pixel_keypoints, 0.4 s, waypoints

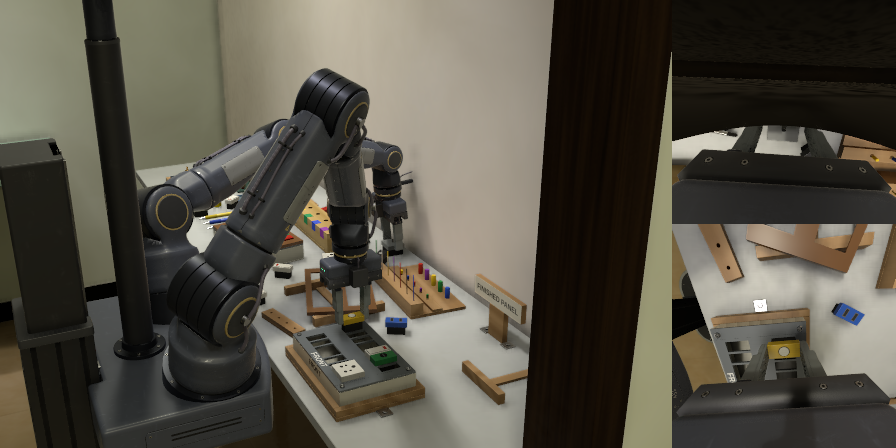R 31 176 1576, 3 93 36, 91 -17 37, 43. L 144 42 2050, 12 91 39, 35 33 -88, 60. Base. Camera 1576, -2 -93 -36

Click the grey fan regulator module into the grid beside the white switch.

R513557502502645503527636501 L551459500 B500500500
